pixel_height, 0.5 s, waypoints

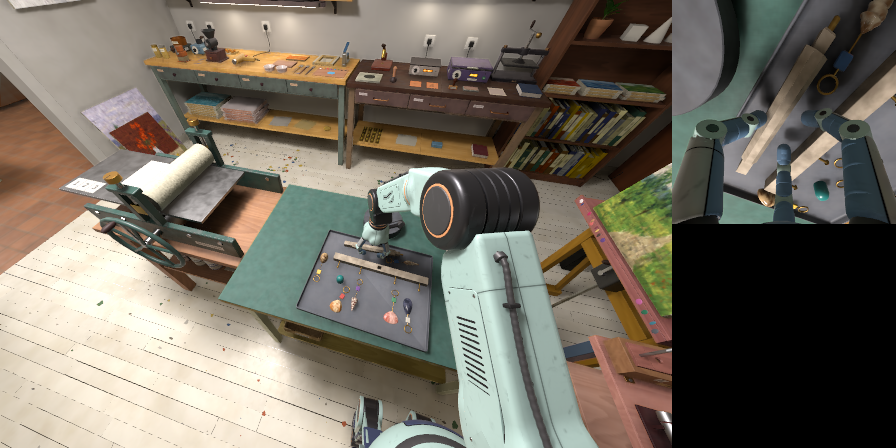R 133 696 454, 0 100 0, -23 0 -97, 46, tips 0 -31 147, 27 15 146, -27 15 146. Base. Camera 729, 0 77 64, 100 0 0

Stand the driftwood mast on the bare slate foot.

R371249028500500500501t500500500i500500500m500500500 B500500500
